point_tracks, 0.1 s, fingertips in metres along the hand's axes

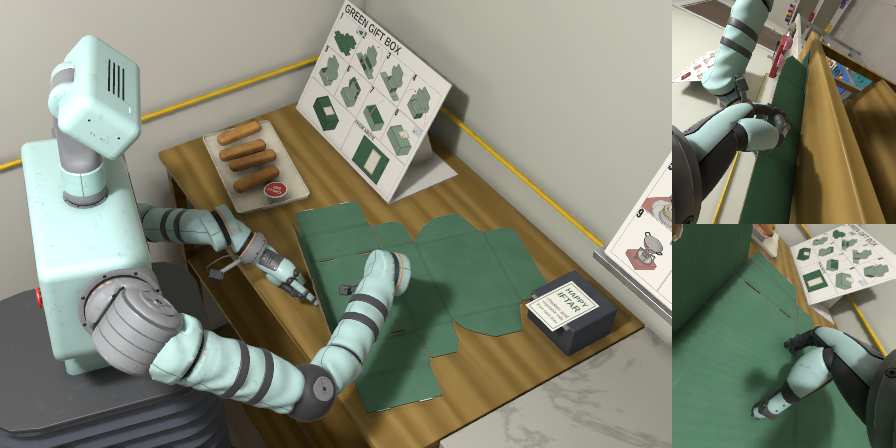R 90 142 1825, 3 70 71, 8 -71 70, 81, tips 12 -11 102, 18 89 104, 3 90 105. L -72 132 1800, 45 56 70, -77 -16 62, 0, tips 27 -66 79, 27 -93 101, 4 -34 54. Base. Camera 1372, -2 -73 -69
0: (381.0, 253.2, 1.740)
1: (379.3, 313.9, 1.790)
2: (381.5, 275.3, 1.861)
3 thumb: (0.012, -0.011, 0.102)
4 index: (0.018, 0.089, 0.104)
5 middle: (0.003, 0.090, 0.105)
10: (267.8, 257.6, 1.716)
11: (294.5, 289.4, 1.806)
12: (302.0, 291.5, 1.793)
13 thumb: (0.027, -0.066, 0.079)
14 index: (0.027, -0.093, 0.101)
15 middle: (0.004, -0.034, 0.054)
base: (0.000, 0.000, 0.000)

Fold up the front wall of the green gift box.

0: (381.0, 258.3, 1.751)
1: (379.0, 317.7, 1.801)
2: (380.5, 282.7, 1.868)
3 thumb: (0.009, -0.004, 0.103)
5 middle: (0.006, 0.079, 0.108)
10: (269.6, 237.9, 1.749)
11: (294.4, 270.4, 1.839)
12: (301.9, 272.5, 1.827)
14 index: (0.021, -0.095, 0.101)
